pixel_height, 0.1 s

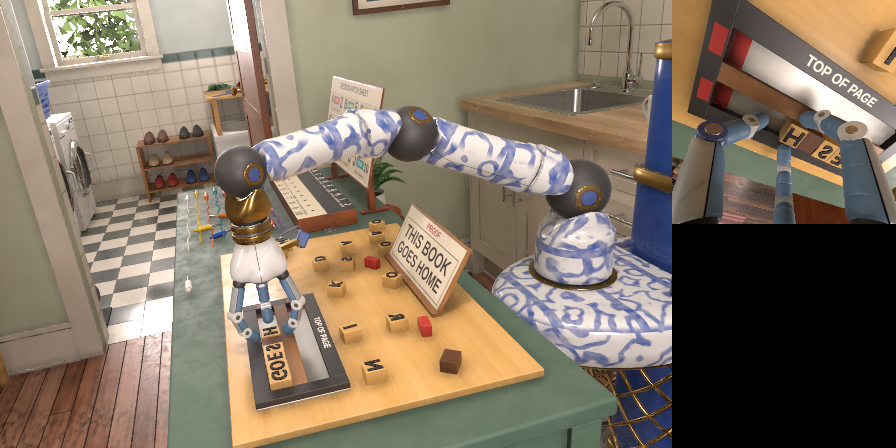R -154 438 753, 1 100 0, 22 -1 -98, 43, tips 0 -29 146, 26 15 147, -26 15 147. Base. Camera 480, -4 35 94, 99 11 0

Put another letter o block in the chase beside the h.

R268322045500500500499t500500500i500500500m500499500 B500500500
